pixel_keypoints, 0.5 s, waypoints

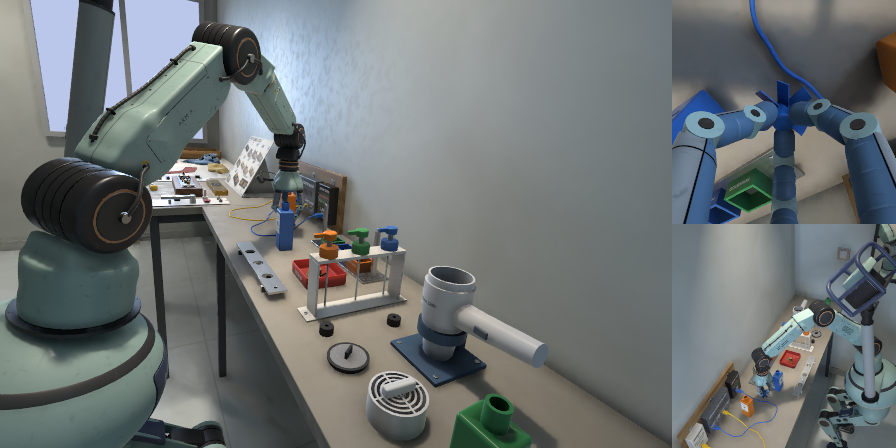R -155 -20 1060, -7 96 28, 66 -16 74, 12, tips 0 -15 146, 12 6 146, -13 8 146. Base. Camera 351, 8 -96 -28

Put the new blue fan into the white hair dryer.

R456363447451425452456424444t500510495i488494493m513491492
